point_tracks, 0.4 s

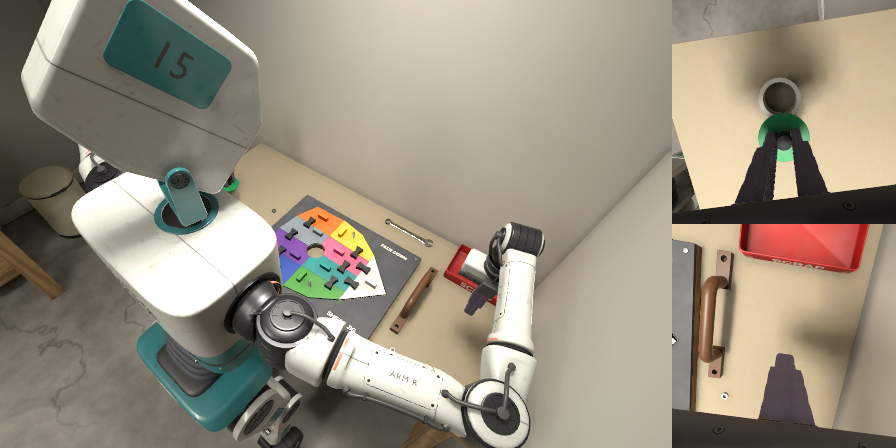R 320 200 827, -5 65 76, 82 46 -34, 0. L -346 -139 1116, -5 64 77, 58 -61 55, 19. Base. Camera 882, 5 -64 -76
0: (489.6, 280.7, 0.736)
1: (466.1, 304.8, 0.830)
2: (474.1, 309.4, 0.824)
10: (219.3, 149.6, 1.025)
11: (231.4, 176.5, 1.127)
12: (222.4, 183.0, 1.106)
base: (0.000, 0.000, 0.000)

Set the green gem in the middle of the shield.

0: (489.7, 280.7, 0.736)
1: (466.1, 304.8, 0.831)
2: (474.2, 309.5, 0.824)
10: (248.0, 165.3, 0.983)
11: (255.8, 193.5, 1.080)
12: (251.1, 197.2, 1.069)
